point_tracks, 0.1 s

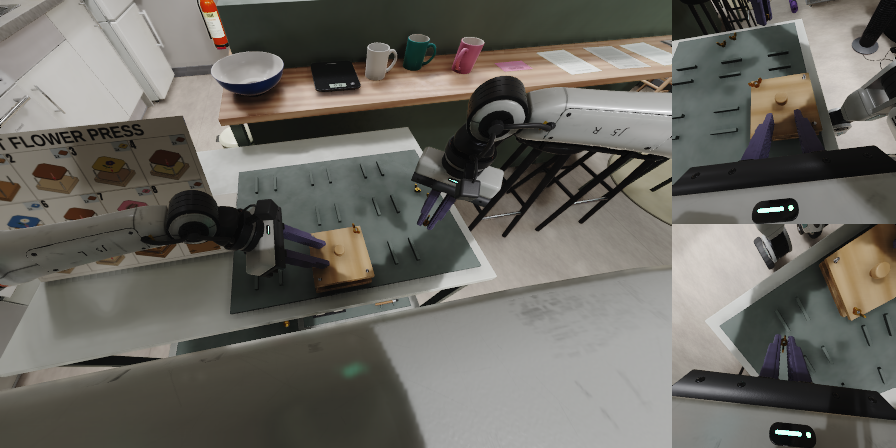R 205 -7 505, 0 54 84, -88 -40 26, 12. L -35 67 502, 66 30 69, 19 82 -53, 38. Base. Head -10 57. Camera 534, 0 -54 -84
0: (448.5, 183.4, 0.404)
1: (432.9, 222.8, 0.501)
2: (419.0, 217.1, 0.509)
10: (274.3, 239.7, 0.418)
11: (321.5, 264.8, 0.486)
12: (317.5, 241.5, 0.517)
base: (0.000, 0.000, 0.000)
head: (-0.183, 1.002)

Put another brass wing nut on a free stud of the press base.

0: (428.7, 193.4, 0.392)
1: (416.0, 231.0, 0.490)
2: (403.0, 227.2, 0.495)
10: (275.6, 242.9, 0.427)
11: (320.8, 267.7, 0.497)
12: (316.9, 244.7, 0.528)
head: (-0.181, 1.000)
